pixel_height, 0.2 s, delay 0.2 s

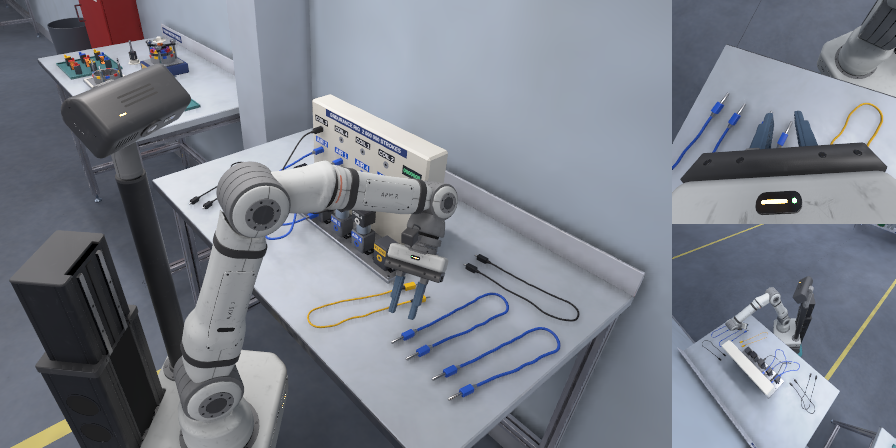R 131 710 701, -27 80 -53, -89 0 45, 29. Base. Camera 811, 0 58 81, 100 0 0

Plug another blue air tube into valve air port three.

R428320079499552500500
